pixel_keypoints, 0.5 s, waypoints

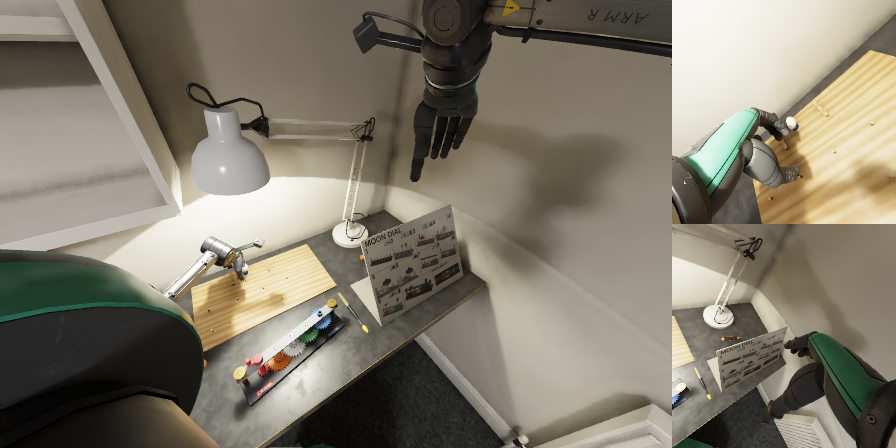R 153 -109 392, 1 80 60, 47 -53 70, 96, tips 15 -12 123, 21 106 124, 4 106 125, -13 107 122, -28 104 102. L -331 164 781, 1 80 59, 40 54 -74, 49, tips 15 -15 124, 24 -79 125, 7 -78 125, -10 -40 66, -21 -40 59. Base. Camera 725, -1 -80 -60

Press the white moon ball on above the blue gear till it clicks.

R604285500578424500591391500 L396515611406560606404543600t500500500i500500500m500500500r500500499l500501500 B500500500
